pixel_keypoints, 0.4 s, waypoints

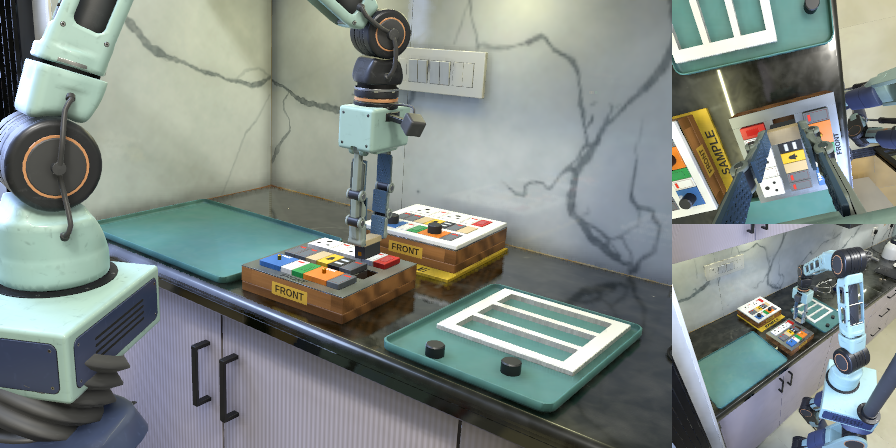R 49 5 1073, -4 96 29, -61 21 -76, 43. Base. Camera 421, 3 -96 -28

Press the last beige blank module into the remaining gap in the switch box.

R541410503541519503521531510
